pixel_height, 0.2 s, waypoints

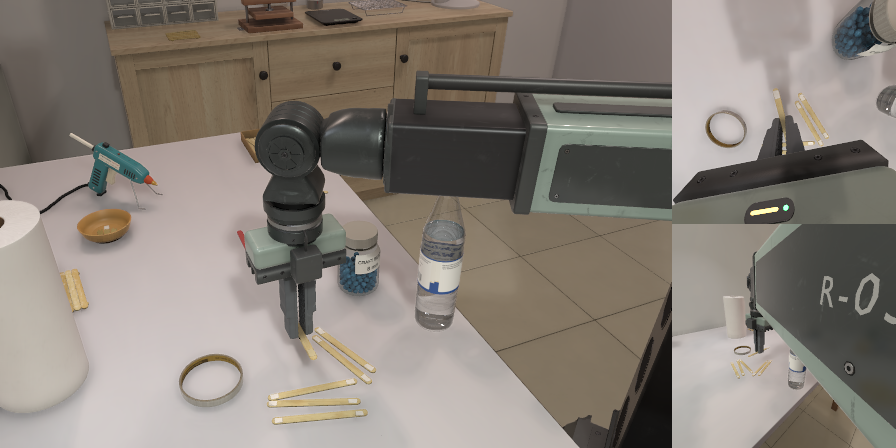R -49 496 546, -1 100 0, 92 1 40, 8. Camera 548, 0 53 85, 100 0 0

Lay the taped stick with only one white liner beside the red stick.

R297310052500500500492
